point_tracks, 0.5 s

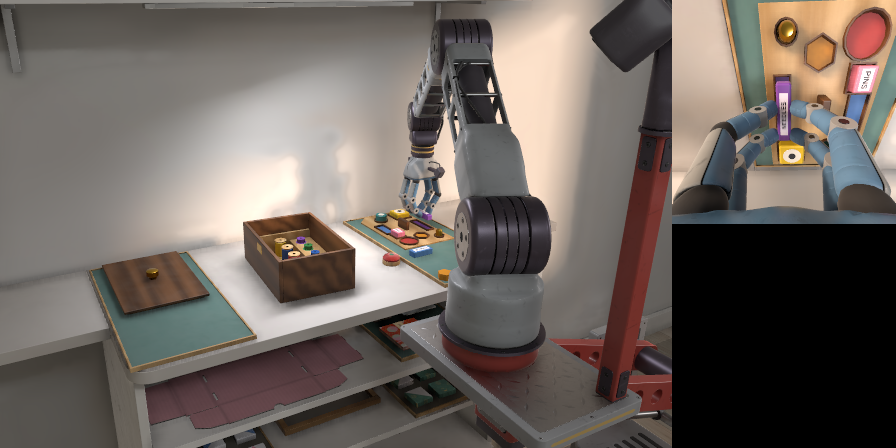R 225 -39 1661, 0 94 35, -88 17 -45, 11, tips 19 -13 147, 18 14 146, -18 14 146, -18 -14 146. Base. Camera 601, 0 -94 -35
0: (420.7, 165.2, 1.619)
1: (423.4, 207.5, 1.668)
2: (414.0, 209.4, 1.654)
3: (0.019, -0.013, 0.147)
4: (0.018, 0.014, 0.146)
5: (-0.018, 0.014, 0.146)
6: (-0.018, -0.014, 0.146)
base: (0.000, 0.000, 0.000)

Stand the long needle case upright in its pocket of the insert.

0: (421.6, 172.0, 1.627)
1: (421.8, 214.4, 1.673)
2: (415.8, 215.5, 1.663)
3: (0.019, -0.003, 0.143)
4: (0.018, 0.000, 0.141)
5: (-0.018, 0.001, 0.141)
6: (-0.018, -0.002, 0.142)
